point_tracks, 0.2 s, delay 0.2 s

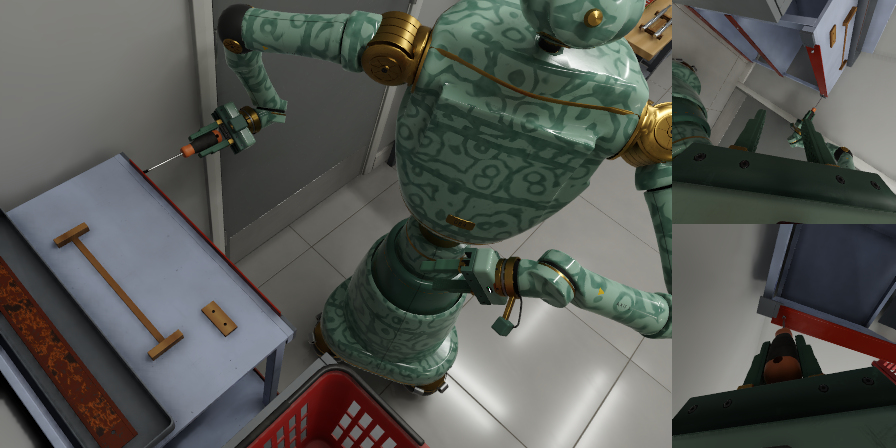R -315 -182 1213, -73 49 -47, 49 86 13, 32. L 177 94 953, -82 4 57, -47 -60 -64, 50. Base. Camera 1838, 14 -57 -81
0: (240.7, 123.2, 1.270)
1: (192.2, 134.1, 1.210)
2: (204.2, 154.1, 1.217)
10: (499.0, 276.5, 0.884)
11: (425.7, 264.6, 0.930)
12: (439.5, 285.3, 0.975)
base: (0.000, 0.000, 0.000)

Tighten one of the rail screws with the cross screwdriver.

0: (239.3, 124.4, 1.268)
1: (191.1, 138.9, 1.217)
2: (201.6, 151.4, 1.205)
10: (499.1, 276.4, 0.884)
11: (425.8, 264.5, 0.930)
12: (439.5, 285.3, 0.975)
base: (0.000, 0.000, -0.001)
